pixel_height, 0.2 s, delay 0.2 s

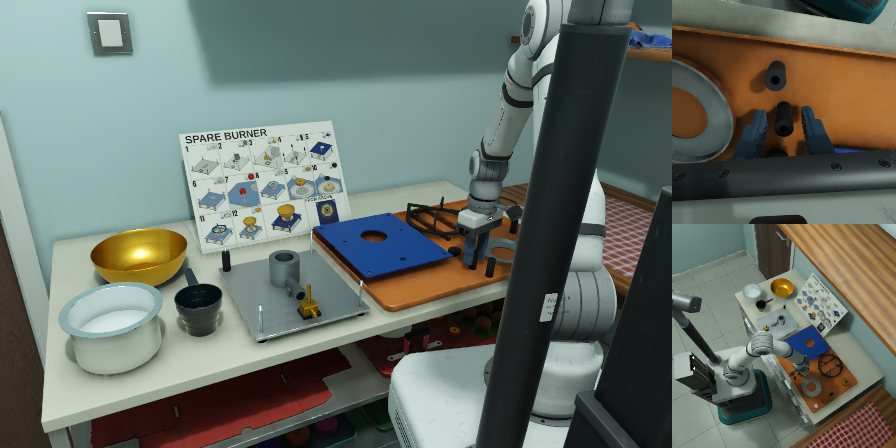R 341 548 1015, 0 100 -1, -78 0 -63, 36. Base. Camera 585, 1 42 91, 100 -3 0

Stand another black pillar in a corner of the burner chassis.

R473255037500500500490 B500500500
